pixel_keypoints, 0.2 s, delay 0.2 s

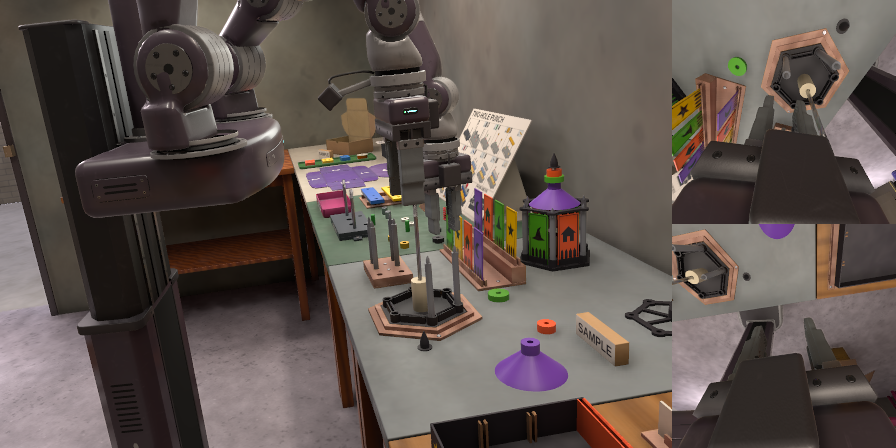R 93 -45 776, 11 96 28, 15 26 -95, 52. L 193 1 1045, 11 96 27, -96 17 -23, 28. Base. Camera 475, -11 -96 -27

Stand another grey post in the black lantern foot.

R562312501562441501576457501 L577387586569481587592475583 B500500500
